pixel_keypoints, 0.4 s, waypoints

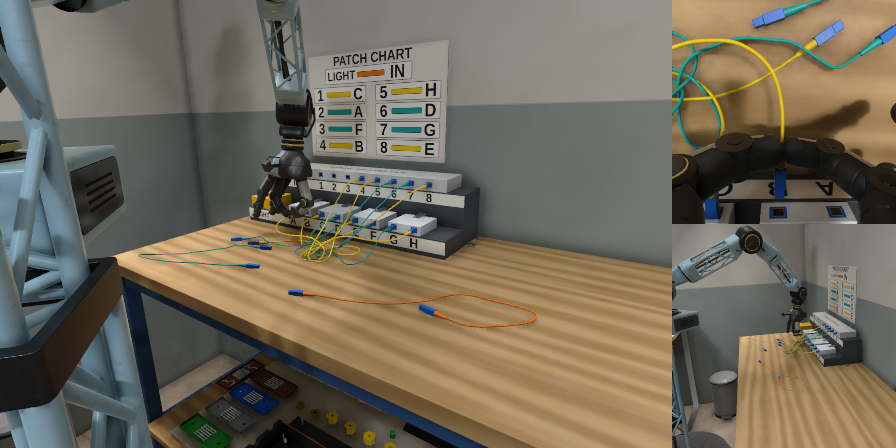R -126 -21 1117, -8 97 22, -78 -20 59, 0, tips 0 -12 158, 30 95 176, 0 7 161, -30 96 176. Base. Camera 347, -4 -96 -28

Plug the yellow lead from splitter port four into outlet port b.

R457420506458488507453486507t500518488i500500500m500471478r500500500 B500500500
